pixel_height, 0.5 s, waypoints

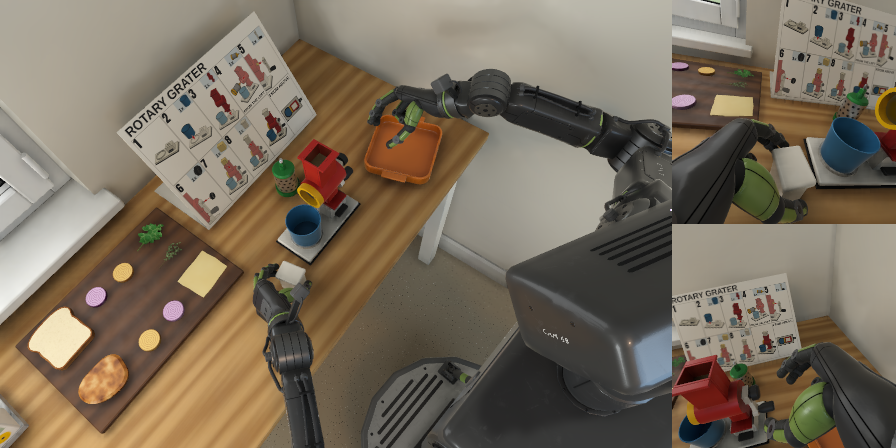R 48 778 617, -63 72 -30, -43 0 90, 51, tips 15 14 124, 24 79 126, 6 80 125, -10 40 66, -21 39 59. L -156 948 371, 32 67 67, 91 -1 -42, 64, tips 15 -7 125, 23 -86 126, 6 -86 125, -10 -40 66, -21 -39 60. Base. Camera 1003, -5 88 46, 100 6 0

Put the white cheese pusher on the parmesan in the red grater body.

R383130225500500500499t500500500i500500500m500500500r500500500l500500500 L289277055500500500486t500494500i500509500m500510500r500500500l500500499 B500500500
